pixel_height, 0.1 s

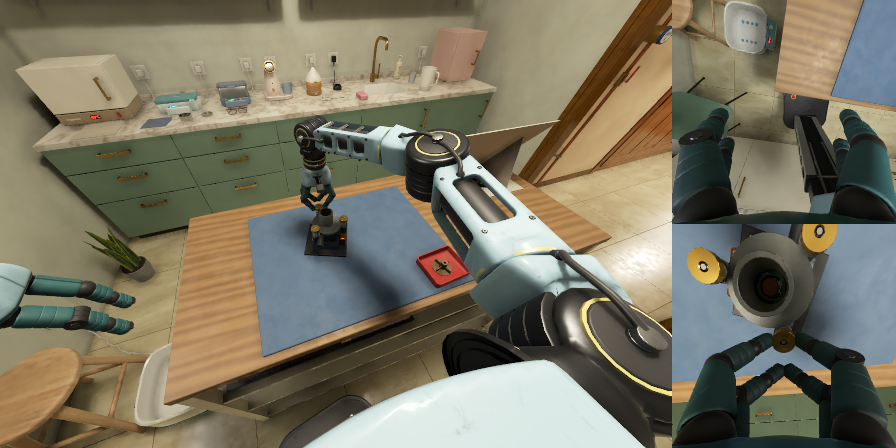R -56 463 529, 0 100 0, -97 0 -23, 18, tips 18 -18 130, 19 17 131, -19 6 127, -19 -6 127. L -329 283 81, 0 100 0, 88 0 48, 112, tips 19 66 131, 19 -66 131, -19 -66 131, -19 66 131. Base. Head -28 47. Camera 578, 0 73 69, 100 0 0

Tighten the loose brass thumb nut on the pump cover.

R320202115500562500485t500513496i500481492m500492496r500507496 L053339296 B500500500 E501500
